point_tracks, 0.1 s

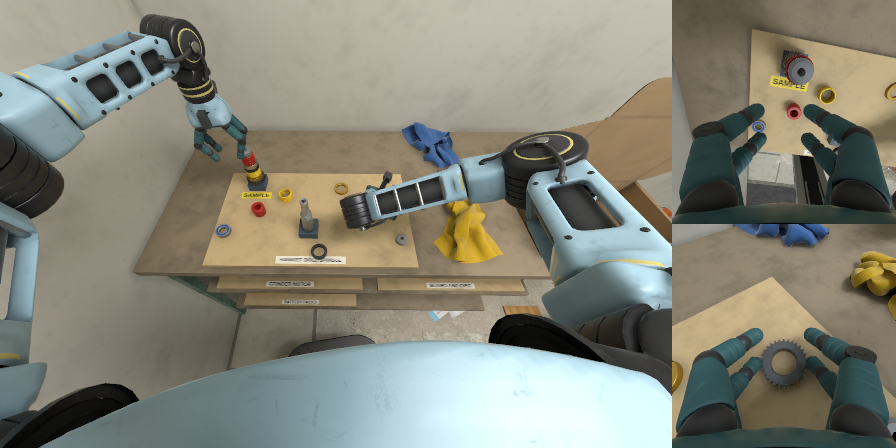R 149 -70 679, 46 -19 87, 80 51 -32, 42, tips 19 -29 131, 19 29 131, -19 34 132, -19 -34 132. L -269 -184 559, 0 53 85, 99 -13 8, 40, tips 19 28 131, 19 -28 131, -19 -28 131, -19 28 131. Base. Camera 585, 0 -53 -85
0: (371.3, 204.4, 0.575)
1: (375.2, 195.0, 0.689)
2: (393.0, 204.7, 0.670)
3: (0.019, -0.029, 0.131)
4: (0.019, 0.029, 0.131)
5: (-0.019, 0.034, 0.132)
6: (-0.019, -0.034, 0.132)
10: (203.5, 101.7, 0.457)
11: (239.6, 148.1, 0.561)
12: (215.0, 150.5, 0.557)
13: (0.019, 0.028, 0.131)
14: (0.019, -0.028, 0.131)
15: (-0.019, -0.028, 0.131)
16: (-0.019, 0.028, 0.131)
base: (0.000, 0.000, 0.000)

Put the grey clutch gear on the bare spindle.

0: (372.2, 200.5, 0.562)
1: (376.0, 191.6, 0.676)
2: (394.3, 201.5, 0.656)
5: (-0.019, 0.022, 0.131)
6: (-0.019, -0.022, 0.131)
10: (203.9, 101.7, 0.458)
11: (239.9, 148.0, 0.562)
12: (215.4, 150.3, 0.557)
14: (0.019, -0.028, 0.132)
15: (-0.019, -0.028, 0.132)
